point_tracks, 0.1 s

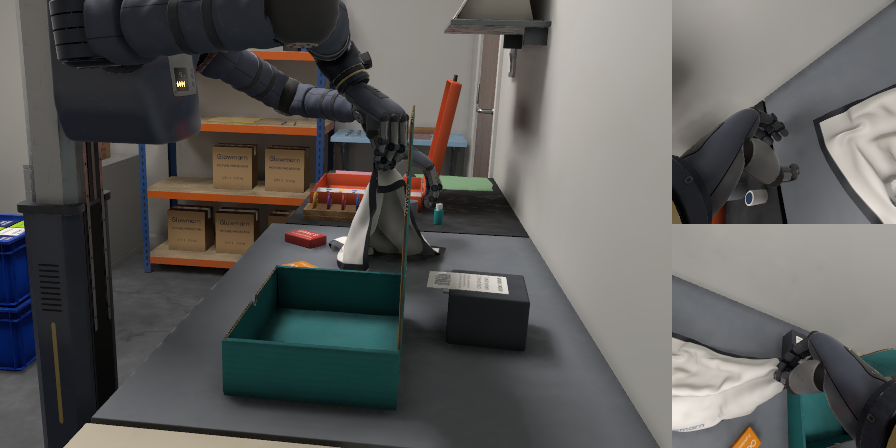R 84 -107 1131, -2 97 25, 88 13 -46, 0, tips 19 43 124, 20 57 124, 8 51 126, -13 50 121, -28 52 109. L 171 -51 1438, -2 97 24, -100 -4 4, 47, tips 15 -16 124, 21 -78 125, 4 -78 125, -12 -79 122, -27 -81 110. Base. Camera 386, 3 -97 -24
0: (386.2, 90.3, 1.101)
1: (378.4, 160.5, 1.135)
2: (388.9, 161.5, 1.126)
3: (0.019, 0.043, 0.124)
4: (0.020, 0.057, 0.124)
5: (0.008, 0.051, 0.126)
6: (-0.013, 0.050, 0.121)
7: (-0.028, 0.052, 0.109)
10: (415.8, 145.3, 1.408)
11: (397.6, 199.3, 1.439)
12: (428.2, 200.3, 1.436)
13: (0.015, -0.016, 0.124)
14: (0.021, -0.078, 0.125)
15: (0.004, -0.078, 0.125)
16: (-0.012, -0.079, 0.122)
17: (-0.027, -0.081, 0.110)
base: (0.000, 0.000, 0.000)

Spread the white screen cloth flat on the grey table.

0: (381.1, 99.9, 1.088)
1: (372.7, 170.6, 1.122)
2: (383.4, 171.8, 1.113)
3: (0.021, 0.080, 0.101)
4: (0.020, 0.039, 0.116)
5: (0.005, 0.038, 0.119)
7: (-0.028, 0.051, 0.109)
10: (415.9, 145.2, 1.409)
11: (397.6, 199.2, 1.439)
12: (428.4, 200.2, 1.437)
13: (0.015, -0.015, 0.124)
